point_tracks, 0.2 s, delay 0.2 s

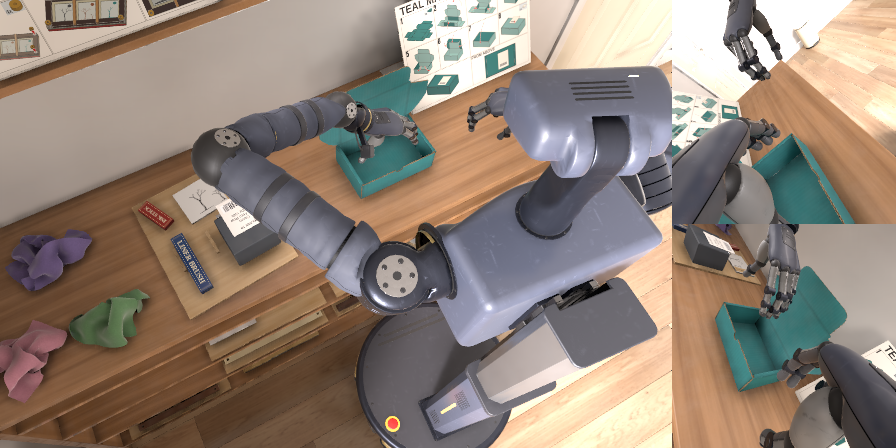R 360 -223 1196, -16 39 91, -93 -36 -1, 55, tips 15 11 124, 23 81 125, 6 81 126, -10 40 67, -21 39 59. L 126 -177 1197, 9 42 90, -92 37 -8, 96, tips 15 22 118, 21 -113 120, 4 -112 122, -12 -112 119, -28 -106 101. Base. Camera 1171, -1 -44 -90
0: (510.0, 98.2, 1.087)
1: (500.8, 134.8, 1.196)
2: (471.4, 123.5, 1.196)
3: (0.015, 0.011, 0.124)
4: (0.023, 0.081, 0.125)
5: (0.006, 0.081, 0.126)
6: (-0.010, 0.040, 0.067)
7: (-0.021, 0.039, 0.059)
10: (388.0, 118.3, 1.089)
11: (365.4, 157.6, 1.193)
12: (410.0, 140.0, 1.202)
13: (0.015, 0.022, 0.118)
14: (0.021, -0.113, 0.120)
15: (0.004, -0.112, 0.122)
16: (-0.012, -0.112, 0.119)
17: (-0.028, -0.106, 0.101)
base: (0.000, 0.000, 0.000)

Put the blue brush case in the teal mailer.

0: (510.3, 97.9, 1.087)
1: (501.1, 134.5, 1.197)
2: (471.8, 123.3, 1.196)
3: (0.015, 0.012, 0.124)
6: (-0.010, 0.040, 0.066)
7: (-0.022, 0.039, 0.059)
10: (348.9, 136.4, 1.065)
11: (331.9, 178.8, 1.163)
12: (371.2, 153.4, 1.184)
13: (0.015, 0.012, 0.123)
14: (0.021, -0.095, 0.126)
15: (0.004, -0.093, 0.125)
16: (-0.012, -0.093, 0.122)
17: (-0.028, -0.097, 0.106)
